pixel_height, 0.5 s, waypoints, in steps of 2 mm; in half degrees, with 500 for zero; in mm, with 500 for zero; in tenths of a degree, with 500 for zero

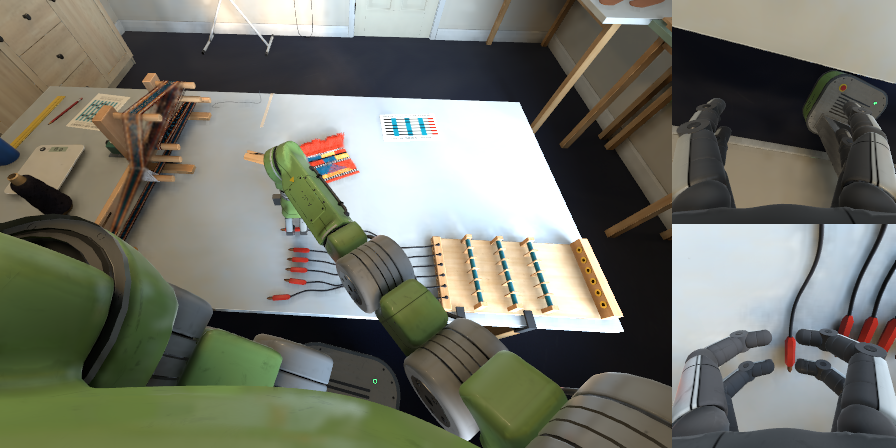R -107 687 410, 0 100 0, 4 0 -100, 23, tips 18 -19 131, 18 20 130, -18 20 130, -18 -19 130. L -468 637 108, 0 100 0, 99 0 15, 126, tips 18 74 147, 18 -74 147, -18 -74 147, -18 74 147. Base. Camera 1457, 0 86 51, 100 0 0

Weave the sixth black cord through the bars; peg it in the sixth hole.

R300230369499501499501t500500500i500500500m500500500r500500500 L123327410500500500500 B500500500
